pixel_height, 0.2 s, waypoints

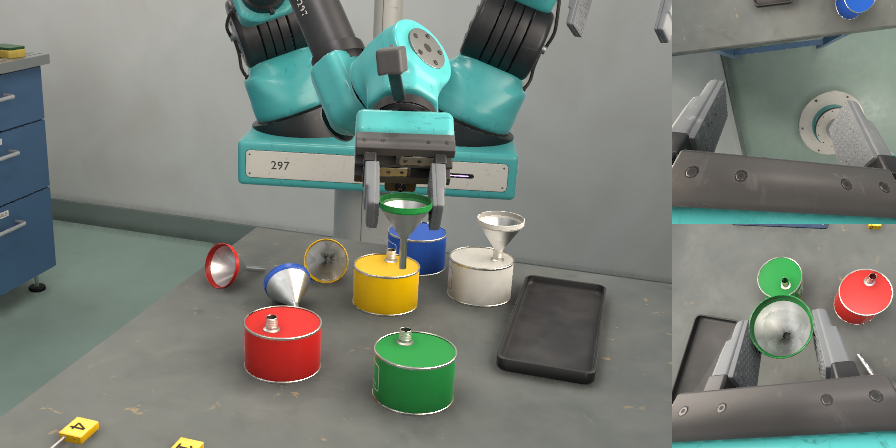R 71 250 798, -2 56 -83, -100 -1 2, 48. L 340 104 1083, -26 88 -41, -82 3 58, 94. Camera 382, 1 32 95, 100 -3 0

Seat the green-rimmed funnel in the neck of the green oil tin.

R405213132500500500491
